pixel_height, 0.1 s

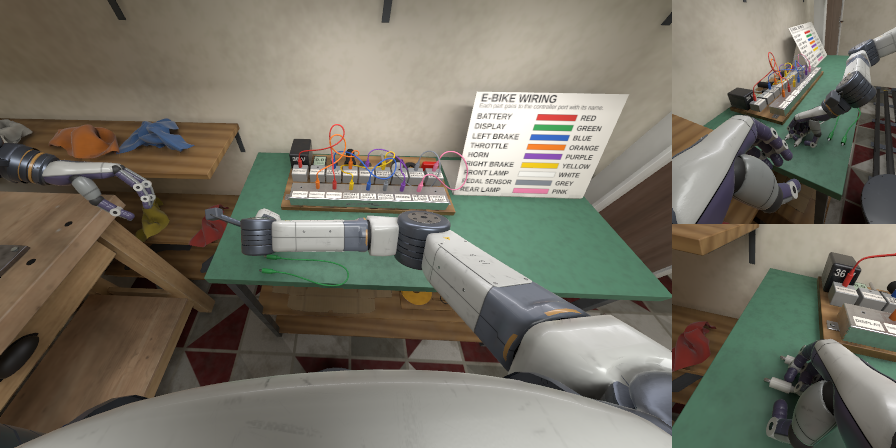R -230 538 380, -43 90 9, 20 0 98, 13, tips 18 27 106, 18 66 108, 7 44 74, -10 40 66, -21 39 59. L -426 357 320, 46 83 -31, -73 15 -67, 24, tips 15 -28 124, 21 -66 125, 4 -66 125, -12 -67 122, -27 -69 109. Base. Camera 537, 0 79 61, 100 0 0

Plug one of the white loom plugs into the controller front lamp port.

R256235000500500500501t500500501i500501500m500500500r500500500l500500499 L135207180500500500499t500500500i500500499m500501500r500500500l500500500 B500500500
